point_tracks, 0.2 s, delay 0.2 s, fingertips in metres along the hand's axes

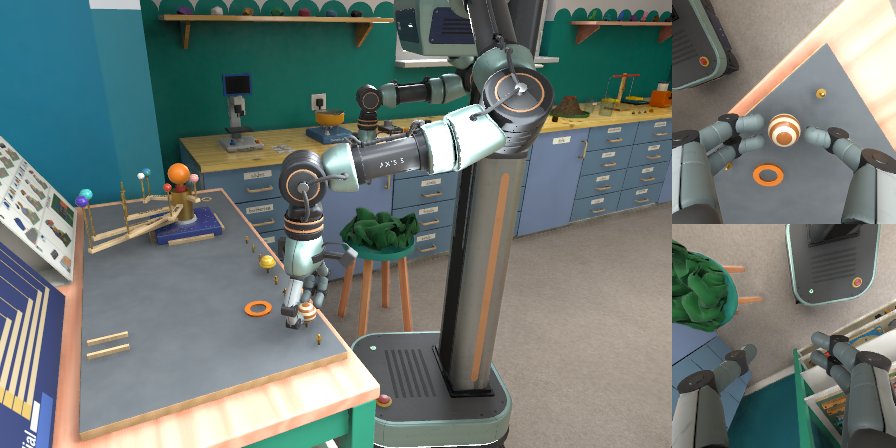R 92 -152 1463, -1 91 42, -7 42 -90, 60, tips 0 -39 146, 12 38 146, -12 38 146. L -51 149 770, -1 92 39, -32 37 -87, 39, tips 0 29 130, 12 -27 131, -12 -27 131. Base. Camera 477, 1 -92 -39
0: (366.1, 136.2, 1.412)
1: (364.7, 170.0, 1.499)
2: (364.3, 178.4, 1.427)
3 thumb: (0.000, -0.039, 0.146)
4 index: (0.012, 0.038, 0.146)
5 middle: (-0.012, 0.038, 0.146)
10: (303.3, 248.1, 0.723)
11: (297.3, 323.8, 0.745)
12: (310.7, 304.6, 0.796)
13 thumb: (0.000, 0.029, 0.130)
14 index: (0.012, -0.027, 0.131)
15 middle: (-0.012, -0.027, 0.131)
base: (0.000, 0.000, 0.000)

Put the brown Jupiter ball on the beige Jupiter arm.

10: (303.5, 248.1, 0.723)
11: (299.1, 321.6, 0.750)
12: (309.5, 306.7, 0.790)
13 thumb: (0.000, 0.021, 0.130)
14 index: (0.012, -0.022, 0.131)
15 middle: (-0.012, -0.023, 0.131)
